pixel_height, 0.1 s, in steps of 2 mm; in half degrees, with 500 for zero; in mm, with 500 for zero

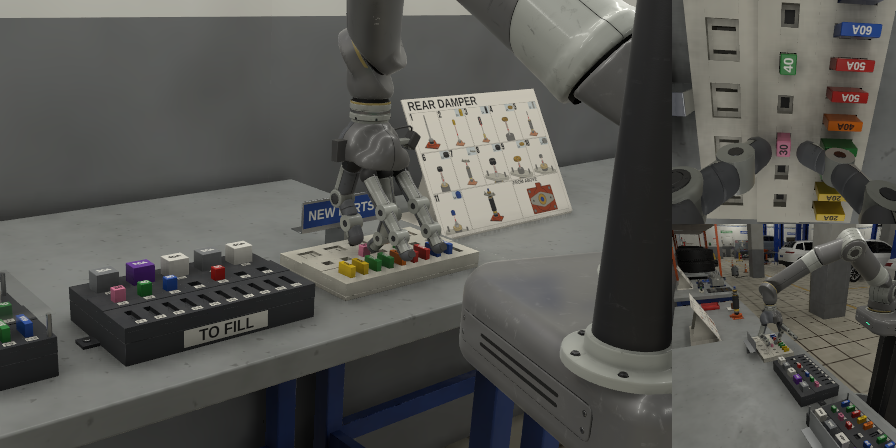R 61 398 1259, 1 100 -2, 62 -2 -78, 20, tips 0 -22 176, 30 125 157, 0 21 178, -30 124 157. Camera 1317, 1 29 96, 100 -4 0

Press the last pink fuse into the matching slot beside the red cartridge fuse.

R364237457500500500500t500500500i500500500m500500500r500499500
